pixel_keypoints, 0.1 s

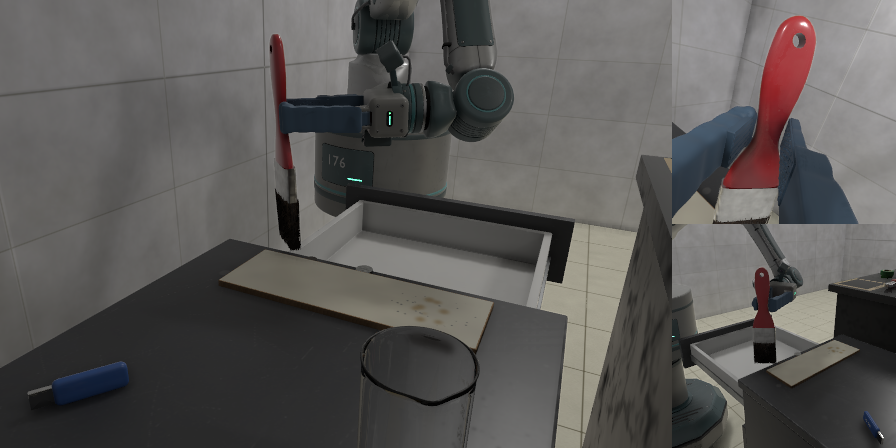R -64 -142 658, -100 4 -5, -6 -39 92, 27. Camera 293, 3 -93 -36

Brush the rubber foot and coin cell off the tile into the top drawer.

R541330501449338512449331490
